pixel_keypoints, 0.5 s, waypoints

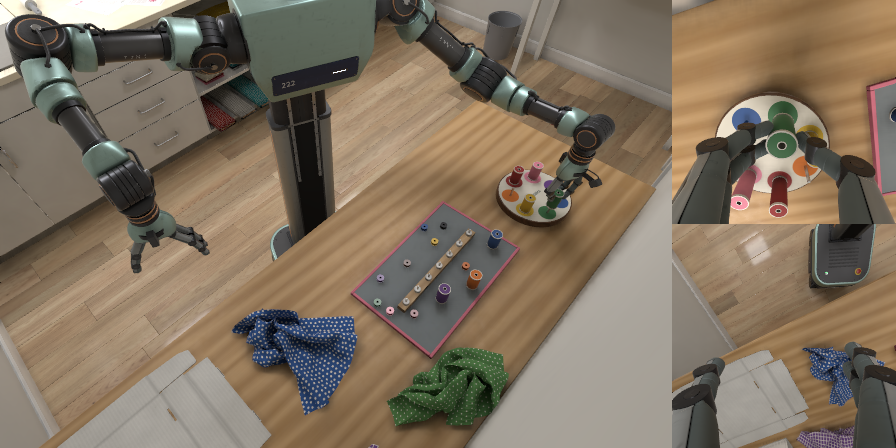R -366 73 947, 3 60 80, 93 -30 19, 126, tips 0 -75 146, 12 74 147, -12 74 147. L 637 -84 1231, 3 60 80, -89 38 -25, 22, tips 0 20 145, 12 -19 146, -12 -20 147. Base. Camera 1056, -3 -61 -80

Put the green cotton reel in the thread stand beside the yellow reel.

R315499500302563500368532500 L734415509713462509721456506t500487496i500510497m500512496 B500500500
